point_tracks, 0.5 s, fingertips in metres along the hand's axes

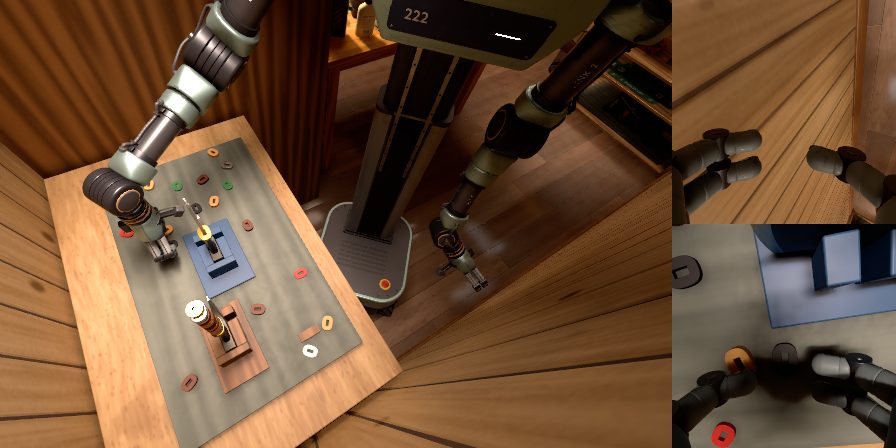R -421 42 789, -7 43 90, 41 84 -36, 40, tips 0 -29 129, 12 28 130, -12 28 130. L 436 178 1000, 58 66 48, -18 -47 86, 33, tips 0 26 130, 12 -24 131, -12 -24 131. Base. Camera 1547, 9 -48 -87
0: (142.9, 218.6, 0.681)
1: (163.2, 229.6, 0.800)
2: (168.4, 250.1, 0.779)
3 thumb: (0.000, -0.029, 0.129)
4 index: (0.012, 0.028, 0.130)
5 middle: (-0.012, 0.028, 0.130)
10: (458.4, 256.2, 0.942)
11: (468.8, 274.3, 1.022)
12: (478.2, 284.7, 0.977)
13 thumb: (0.000, 0.026, 0.130)
14 index: (0.012, -0.024, 0.131)
15 middle: (-0.012, -0.024, 0.131)
base: (0.000, 0.000, 0.000)

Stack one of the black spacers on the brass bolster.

0: (148.8, 224.5, 0.706)
1: (168.4, 236.2, 0.823)
2: (172.3, 252.3, 0.805)
3 thumb: (0.000, -0.026, 0.129)
4 index: (0.012, 0.024, 0.130)
5 middle: (-0.012, 0.024, 0.130)
10: (458.4, 256.3, 0.942)
11: (468.8, 274.4, 1.022)
12: (478.2, 284.7, 0.977)
13 thumb: (0.000, 0.025, 0.129)
